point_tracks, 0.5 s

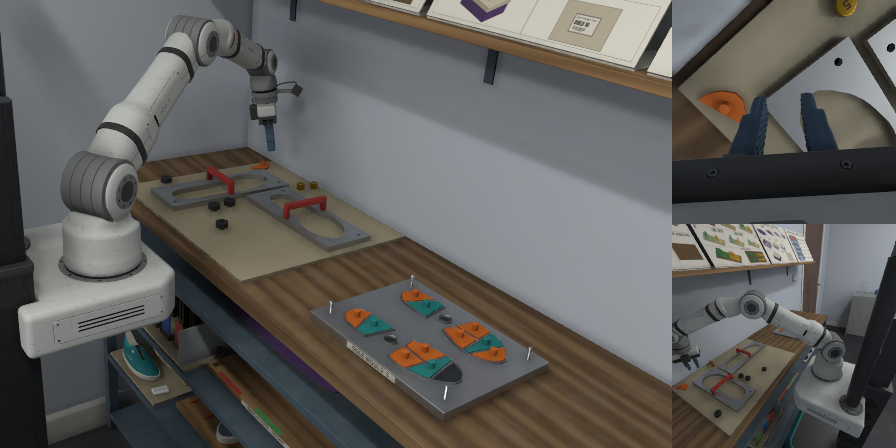R -176 -216 2054, 8 91 41, 8 41 -91, 28. Base. Camera 763, 9 -91 -41
0: (265.0, 100.5, 2.004)
1: (270.2, 140.7, 2.076)
2: (270.2, 146.3, 2.032)
base: (0.000, 0.000, 0.000)

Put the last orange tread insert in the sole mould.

0: (255.5, 109.0, 2.091)
1: (260.8, 147.2, 2.164)
2: (260.7, 152.7, 2.120)
